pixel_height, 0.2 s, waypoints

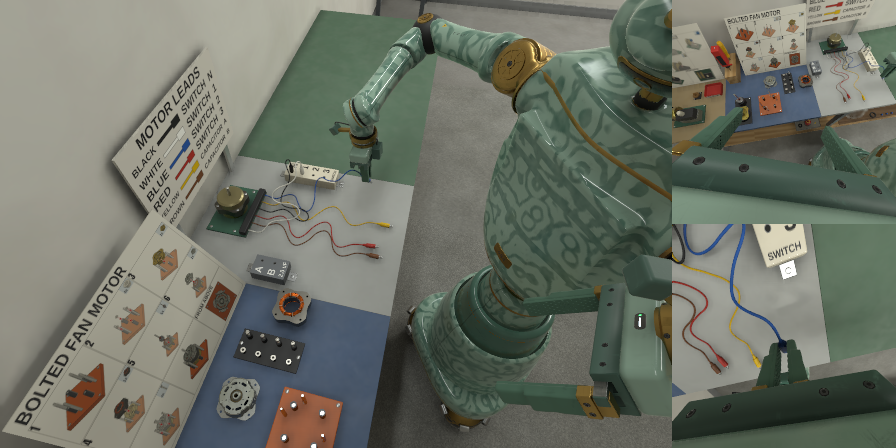R 71 788 735, 10 99 -6, 32 2 95, 10. L 192 403 132, -64 73 23, 54 22 81, 110. Base. Camera 883, -1 81 59, 100 2 0

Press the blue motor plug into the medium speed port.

R354168106506498519490
